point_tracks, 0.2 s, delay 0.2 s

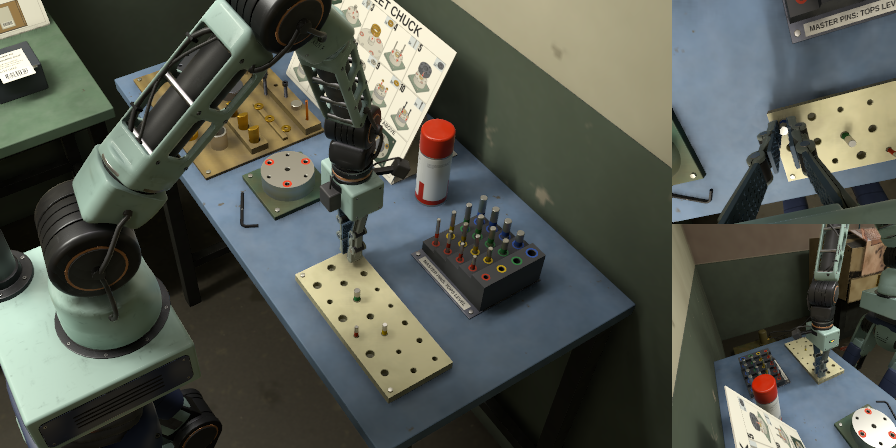R 26 39 1392, 1 67 74, 53 63 -57, 12. Base. Camera 1080, -1 -68 -74
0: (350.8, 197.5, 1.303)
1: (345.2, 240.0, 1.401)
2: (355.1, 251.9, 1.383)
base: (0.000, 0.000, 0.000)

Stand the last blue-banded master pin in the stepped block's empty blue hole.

0: (351.6, 189.3, 1.289)
1: (347.7, 235.0, 1.384)
2: (354.1, 242.5, 1.373)
